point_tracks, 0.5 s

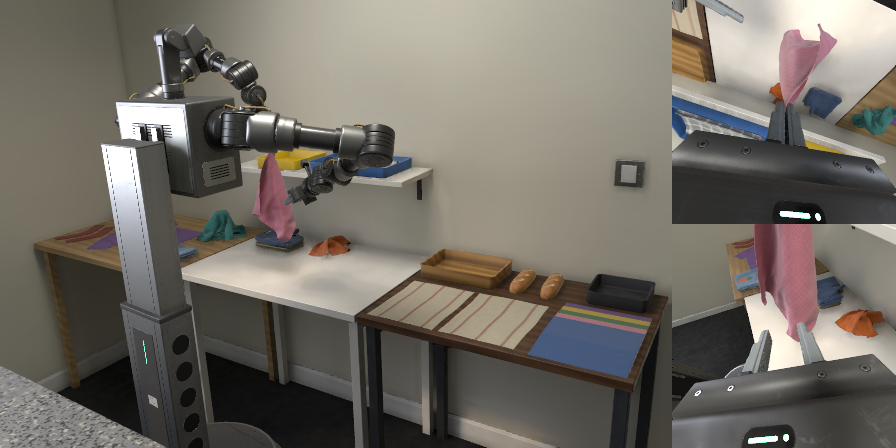R -152 -85 2116, -53 28 80, 73 -33 60, 36. L -229 -269 2201, 28 86 42, -85 2 53, 2. Base. Camera 1645, -6 -96 -29
0: (308.3, 187.3, 2.020)
1: (285.0, 201.1, 2.099)
2: (297.6, 196.2, 2.133)
10: (261.0, 117.7, 2.151)
11: (269.6, 149.0, 2.207)
12: (274.3, 148.5, 2.195)
base: (0.000, 0.000, 0.000)

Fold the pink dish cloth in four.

0: (290.2, 210.1, 2.063)
1: (265.6, 211.3, 2.144)
2: (279.1, 207.6, 2.176)
10: (260.9, 117.7, 2.151)
11: (269.7, 149.0, 2.207)
12: (274.1, 148.5, 2.196)
base: (0.000, 0.000, 0.001)
